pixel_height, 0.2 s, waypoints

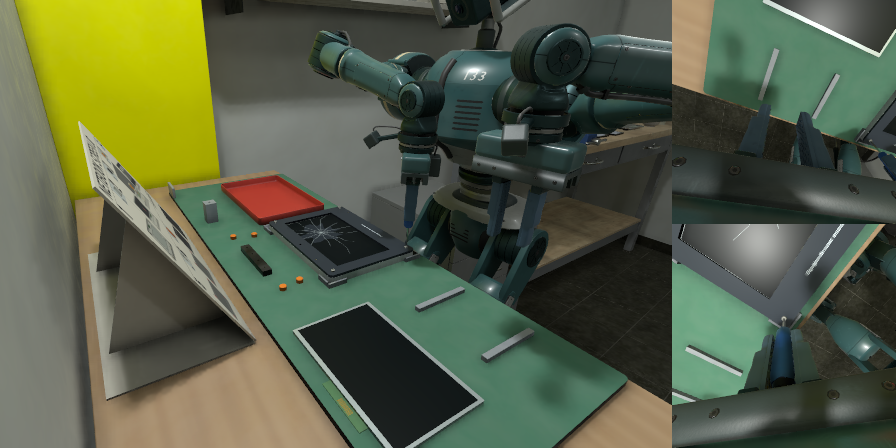R 148 285 693, 0 100 0, 17 0 99, 17. L 230 211 454, 0 100 0, -65 0 76, 30. Base. Camera 392, 1 41 91, 100 -2 0

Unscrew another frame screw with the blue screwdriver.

R408214101500447500483 L509230181 B500500500
